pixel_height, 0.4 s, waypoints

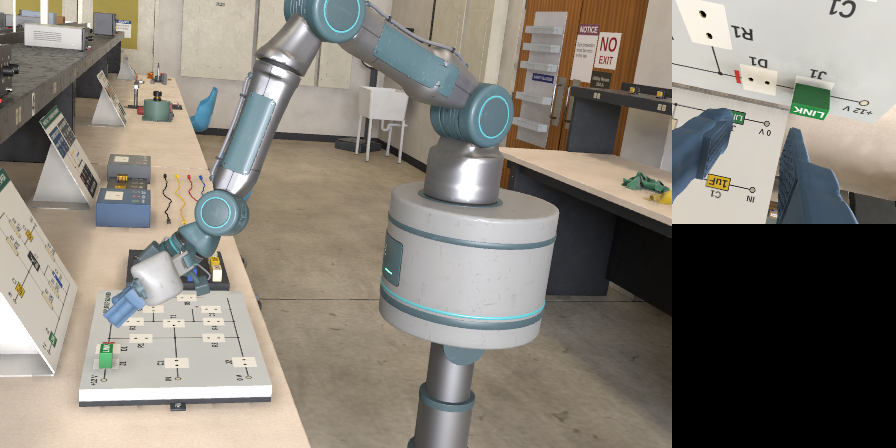R -321 488 1181, -66 75 -8, 11 -1 -99, 44. Base. Camera 597, 2 24 97, 100 -9 0

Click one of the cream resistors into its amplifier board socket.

R136283112501540499486 B500500500
